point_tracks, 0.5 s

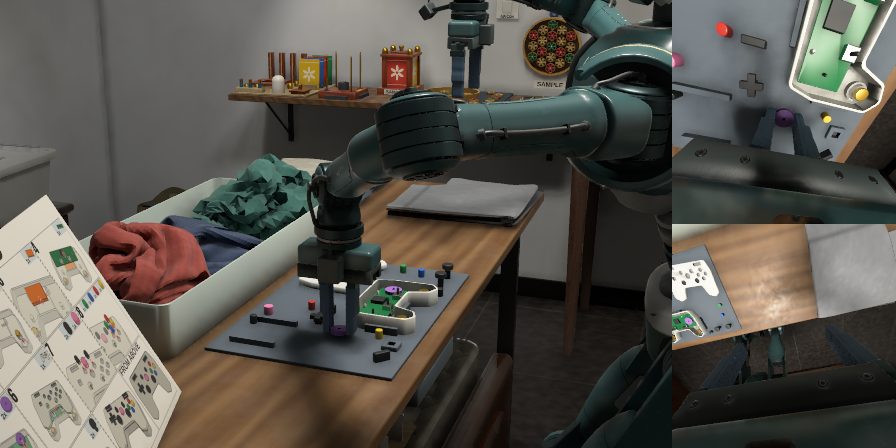R 239 -253 1706, 1 96 29, 37 -27 89, 110. L 5 144 1344, 1 96 29, 93 10 -35, 24. Base. Camera 1381, -1 -96 -29
0: (467.4, 18.8, 1.672)
1: (456.2, 90.5, 1.649)
2: (473.6, 80.7, 1.764)
10: (338.1, 243.8, 1.309)
11: (353.2, 324.7, 1.336)
12: (324.5, 320.6, 1.351)
base: (0.000, 0.000, 0.000)

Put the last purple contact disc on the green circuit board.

0: (467.6, 18.9, 1.672)
1: (456.3, 90.6, 1.649)
2: (473.7, 80.8, 1.764)
10: (364.7, 213.0, 1.336)
11: (378.0, 292.8, 1.363)
12: (351.4, 289.3, 1.378)
